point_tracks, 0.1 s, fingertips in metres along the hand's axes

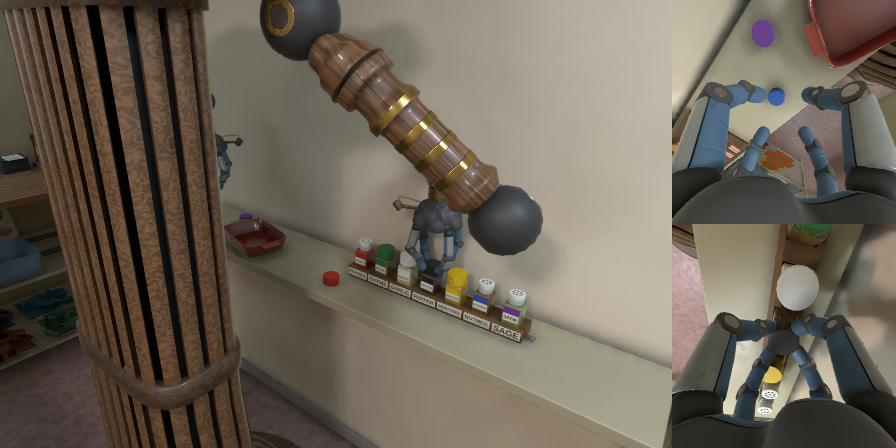R 257 102 1205, -1 92 39, 95 -11 28, 40, tips 0 -30 178, 28 0 178, 1 30 178, -31 1 178. L -446 -151 1639, 0 92 39, 77 25 -59, 75, tips 0 47 179, 47 0 179, 0 -47 179, -47 0 179. Base. Camera 1531, 1 -92 -39
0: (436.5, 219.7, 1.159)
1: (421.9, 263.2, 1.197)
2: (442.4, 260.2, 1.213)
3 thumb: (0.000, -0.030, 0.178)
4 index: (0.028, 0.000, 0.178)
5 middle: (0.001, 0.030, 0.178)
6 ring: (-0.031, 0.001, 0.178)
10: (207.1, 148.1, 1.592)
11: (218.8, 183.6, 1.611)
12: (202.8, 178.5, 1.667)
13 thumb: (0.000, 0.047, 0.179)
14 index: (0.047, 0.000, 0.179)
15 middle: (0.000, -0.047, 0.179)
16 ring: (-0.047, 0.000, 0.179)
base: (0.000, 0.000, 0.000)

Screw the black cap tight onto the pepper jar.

0: (436.4, 219.9, 1.158)
1: (423.7, 261.5, 1.207)
2: (441.2, 262.4, 1.203)
3 thumb: (0.000, -0.015, 0.170)
4 index: (0.004, 0.000, 0.165)
5 middle: (-0.001, 0.005, 0.165)
6 ring: (-0.006, 0.000, 0.165)
10: (207.0, 148.0, 1.592)
11: (218.8, 183.6, 1.611)
12: (202.7, 178.5, 1.666)
